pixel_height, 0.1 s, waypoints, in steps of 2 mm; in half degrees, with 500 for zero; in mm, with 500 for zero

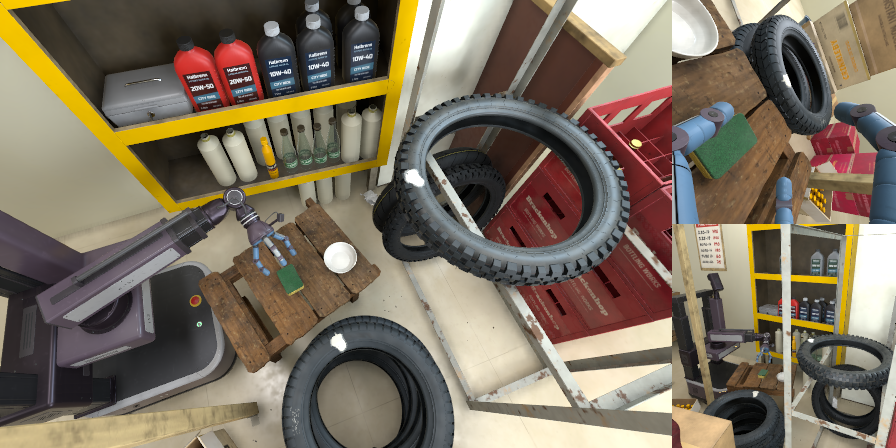R -196 981 378, 57 44 -69, -53 -45 -72, 105, tips 0 -61 147, 52 30 147, -52 30 147. Camera 1553, -2 89 46, 100 2 0

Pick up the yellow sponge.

R282266263498500500501t500500500i500500500m500500500
